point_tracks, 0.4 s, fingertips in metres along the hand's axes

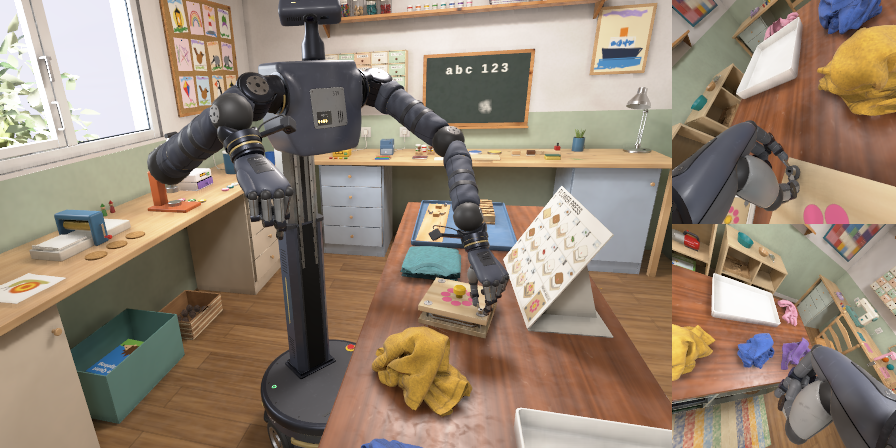R -100 15 729, 4 94 33, 59 25 -77, 0, tips 21 44 80, 17 48 125, 6 43 74, -10 40 66, -22 39 60. L 354 200 1028, 4 94 34, -26 -32 91, 17, tips 15 -25 125, 15 -68 125, 6 -45 64, -10 -42 57, -22 -42 52. Base. Camera 629, -5 -94 -34
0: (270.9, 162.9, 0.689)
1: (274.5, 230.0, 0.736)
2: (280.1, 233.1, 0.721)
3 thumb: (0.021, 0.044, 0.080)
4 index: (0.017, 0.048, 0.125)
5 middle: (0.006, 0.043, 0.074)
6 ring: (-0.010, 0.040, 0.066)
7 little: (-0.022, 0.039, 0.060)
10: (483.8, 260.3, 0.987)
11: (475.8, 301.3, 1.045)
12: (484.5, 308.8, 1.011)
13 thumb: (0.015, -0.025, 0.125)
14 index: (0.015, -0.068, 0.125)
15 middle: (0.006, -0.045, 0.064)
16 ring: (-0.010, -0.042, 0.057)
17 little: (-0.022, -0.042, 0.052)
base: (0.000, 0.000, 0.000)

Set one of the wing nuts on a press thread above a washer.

0: (271.0, 162.9, 0.689)
1: (274.6, 230.0, 0.736)
2: (280.2, 233.0, 0.721)
5 middle: (0.006, 0.044, 0.074)
6 ring: (-0.010, 0.040, 0.067)
10: (483.9, 261.2, 0.987)
11: (475.8, 302.0, 1.045)
12: (484.9, 309.8, 1.010)
13 thumb: (0.015, -0.023, 0.125)
14 index: (0.015, -0.070, 0.125)
16 ring: (-0.011, -0.041, 0.058)
17 little: (-0.021, -0.041, 0.053)
